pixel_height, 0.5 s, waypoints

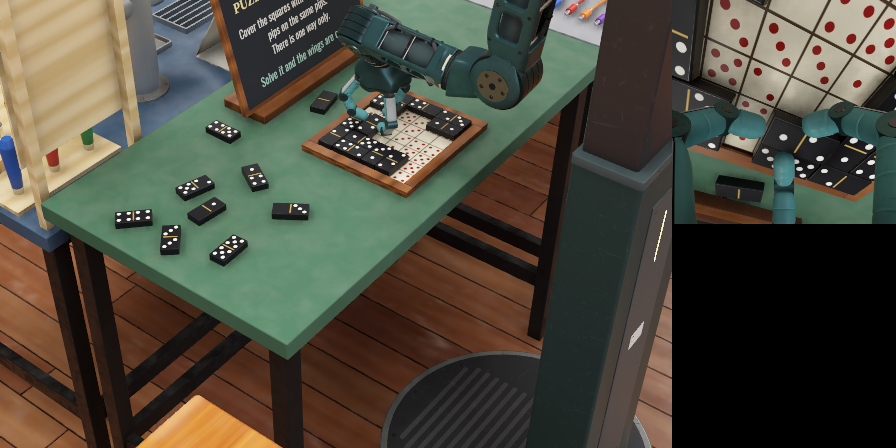R 71 1149 1662, -7 99 7, -68 0 -73, 34, tips 0 -25 135, 22 12 137, -22 13 137. Base. Camera 1168, 0 64 77, 100 0 0

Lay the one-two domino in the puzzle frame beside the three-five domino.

R375122018500499500503t500496501i502501499m498501499 B500500500
